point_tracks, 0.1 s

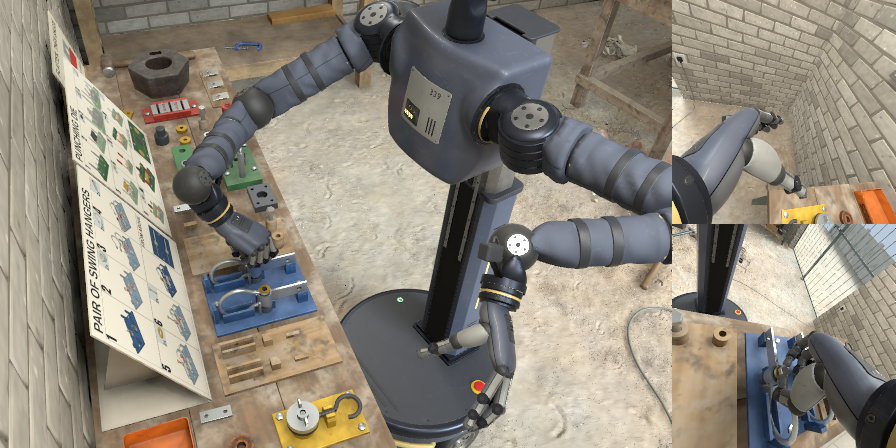R -171 77 1311, -4 72 69, 97 18 -14, 4, tips 17 32 106, 18 59 107, 6 43 70, -10 40 62, -21 40 56. L 158 230 894, -75 64 18, -49 -71 50, 96, tips 15 12 123, 21 -106 124, 4 -106 125, -13 -107 122, -28 -104 102. Base. Camera 1025, 3 -72 -69
0: (249.7, 218.1, 1.228)
1: (247.4, 259.1, 1.313)
2: (258.4, 261.2, 1.309)
3: (0.017, 0.032, 0.106)
4: (0.018, 0.059, 0.107)
5: (0.006, 0.043, 0.070)
6: (-0.010, 0.040, 0.062)
7: (-0.021, 0.040, 0.056)
10: (514.4, 334.2, 0.872)
11: (423.8, 352.2, 0.923)
12: (471.1, 421.3, 0.864)
13: (0.015, 0.012, 0.123)
14: (0.021, -0.106, 0.124)
15: (0.004, -0.106, 0.125)
16: (-0.013, -0.107, 0.122)
17: (-0.028, -0.104, 0.102)
base: (0.000, 0.000, 0.000)

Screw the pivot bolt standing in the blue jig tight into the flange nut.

0: (249.0, 218.0, 1.228)
1: (248.9, 257.6, 1.316)
2: (255.9, 262.2, 1.307)
3: (0.018, 0.039, 0.104)
4: (0.020, 0.052, 0.104)
5: (0.006, 0.043, 0.068)
6: (-0.010, 0.040, 0.059)
7: (-0.021, 0.040, 0.055)
10: (514.3, 333.8, 0.872)
11: (423.7, 351.9, 0.923)
12: (471.1, 421.0, 0.865)
